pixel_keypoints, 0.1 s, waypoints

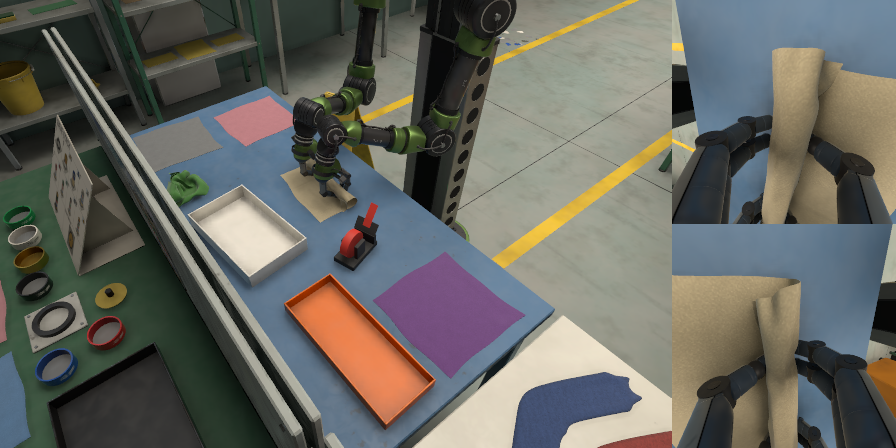R -60 -185 1461, 33 49 81, 73 -67 10, 11, tips 0 -14 143, 12 14 146, -12 13 146. L 9 -112 1388, 33 49 81, -73 67 -11, 21, tips 0 19 145, 12 -19 146, -12 -19 146. Base. Camera 944, -3 -69 -72

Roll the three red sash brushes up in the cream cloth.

R464391497479421499483415497t500505498i500496498m500495499 L484421498498452500504443496t500494498i500506498m500507498 B500500500
